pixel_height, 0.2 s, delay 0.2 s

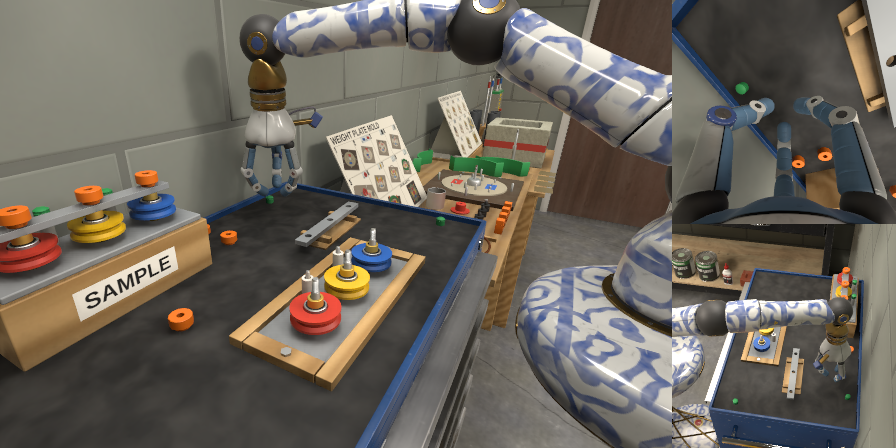R -113 235 701, 0 99 12, 0 12 -99, 27, tips 0 -22 147, 19 11 147, -19 11 146. Base. Camera 295, 0 41 91, 100 -1 0

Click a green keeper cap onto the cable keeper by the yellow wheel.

R266180056504500501500t500500500i500500500m500500500 B500500500
